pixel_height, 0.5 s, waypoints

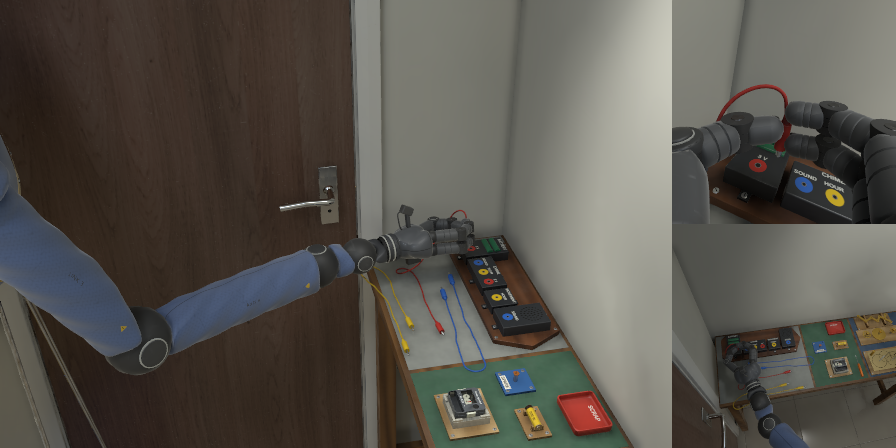R 250 985 1504, 92 1 39, 39 -21 -90, 0, tips 0 -12 159, 15 10 160, -15 11 160. Base. Camera 1092, -2 54 84, 100 4 0

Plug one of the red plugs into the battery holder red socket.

R470228090505500497499t500520486i500483490m500483490 B500500500
